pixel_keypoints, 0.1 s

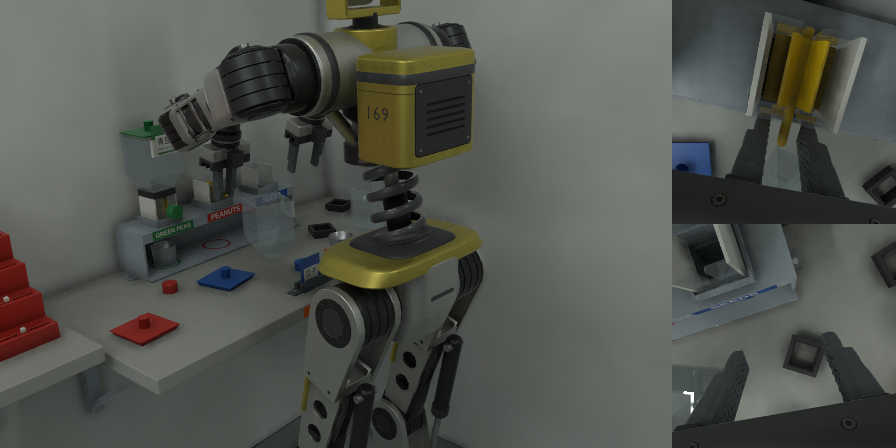R -79 -146 1769, -17 83 53, 72 -26 64, 64. L -259 -72 1685, -9 90 43, 66 -27 70, 24. Base. Camera 610, -4 -95 -32

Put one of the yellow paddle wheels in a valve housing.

R483344514468418513494407509 L389370495 B500500500
